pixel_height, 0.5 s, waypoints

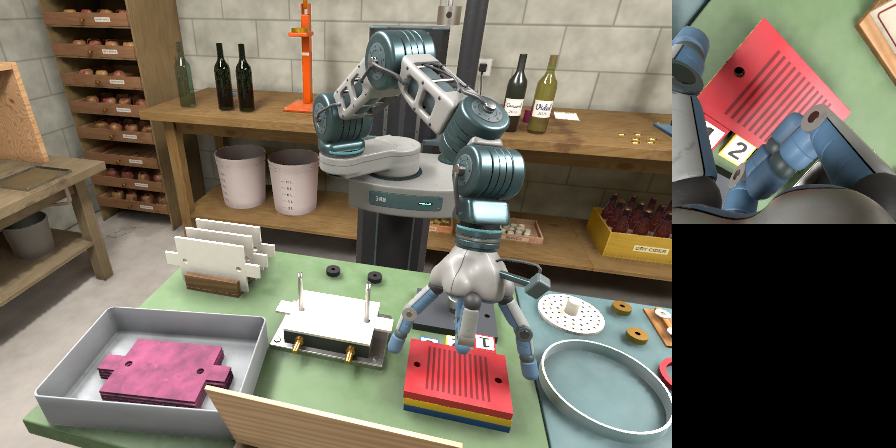R 181 443 426, -8 94 -33, -97 0 25, 160, tips 0 -93 157, -23 0 97, 0 92 157, 14 0 130. Base. Camera 510, 0 48 88, 100 -1 0

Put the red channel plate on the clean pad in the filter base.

R457365045500500500500t500498500i499500501m500500500r502500498 B500500499
